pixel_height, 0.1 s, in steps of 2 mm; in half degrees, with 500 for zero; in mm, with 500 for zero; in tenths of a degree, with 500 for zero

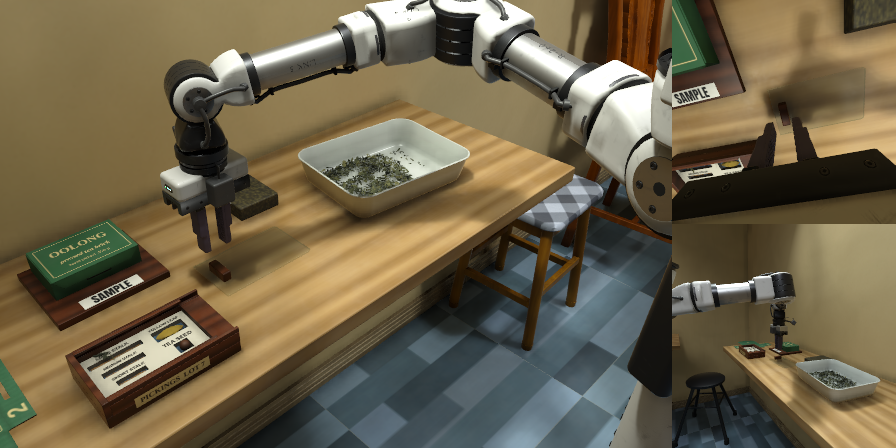R -180 524 730, 0 100 0, 73 0 68, 24. Base. Camera 1375, 0 57 82, 100 1 0

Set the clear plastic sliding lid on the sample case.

R213239423500500500500 B500500500
